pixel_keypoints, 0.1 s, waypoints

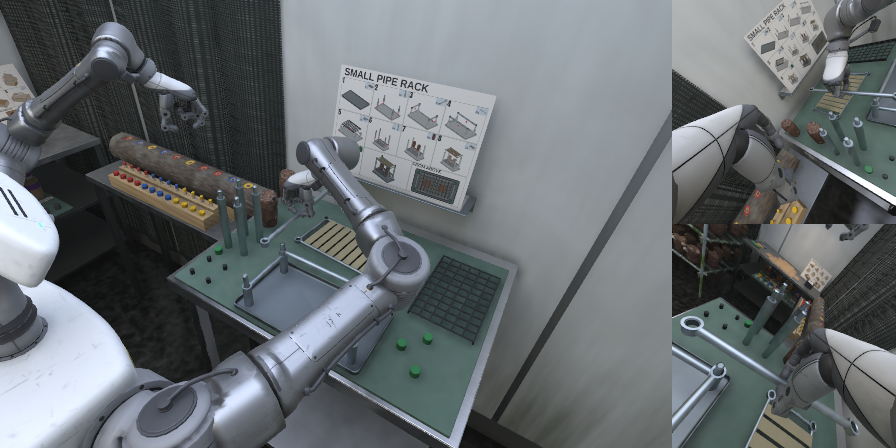R -100 -27 1028, -4 80 60, -85 -34 40, 2, tips 17 35 122, 19 59 124, 7 48 68, -11 46 60. L -387 -243 980, -4 80 60, -87 27 -42, 21, tips 16 -25 122, 17 -77 124, 6 -47 80, -11 -44 72. Base. Camera 745, 4 -80 -60

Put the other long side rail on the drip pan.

R461426499465485501460483497t501511496i502489493m500500500r500499501 L340287499343360501356356497t500500501i500500500m500501500r500500499 B387407500
